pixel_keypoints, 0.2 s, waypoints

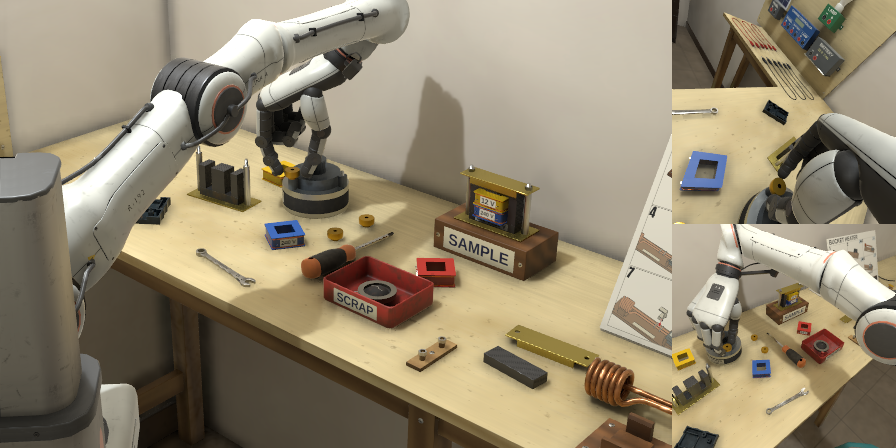R -73 -97 1846, 0 90 44, -98 -9 19, 14, tips 22 41 176, 22 91 179, 9 62 105, -14 57 94, -31 56 85. Base. Camera 799, 1 -90 -43

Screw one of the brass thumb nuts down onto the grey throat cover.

R455309500464413500447410500t500501500i500498499m500500500r500500500l500500500 B500500500
